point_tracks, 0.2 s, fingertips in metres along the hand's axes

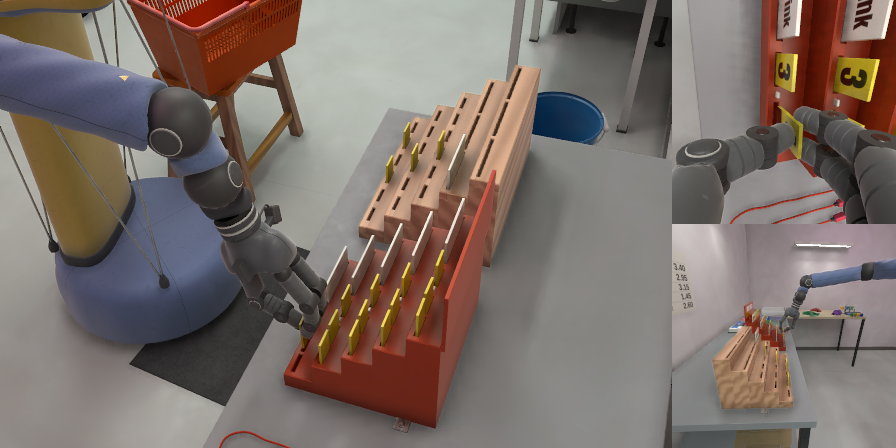R -57 139 1269, 40 75 53, 85 -8 -53, 0, tips 0 -2 173, 15 18 180, -15 19 180. Base. Camera 1054, -4 -72 -69
0: (260.1, 258.2, 1.205)
1: (290.6, 317.5, 1.274)
2: (301.7, 317.3, 1.263)
3 thumb: (0.000, -0.002, 0.173)
4 index: (0.015, 0.018, 0.180)
5 middle: (-0.015, 0.019, 0.180)
base: (0.000, 0.000, 0.000)

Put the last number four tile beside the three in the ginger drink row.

0: (260.2, 258.1, 1.206)
1: (290.7, 317.6, 1.275)
2: (301.8, 317.3, 1.264)
3 thumb: (0.000, 0.004, 0.171)
4 index: (0.015, 0.006, 0.176)
5 middle: (-0.015, 0.012, 0.178)
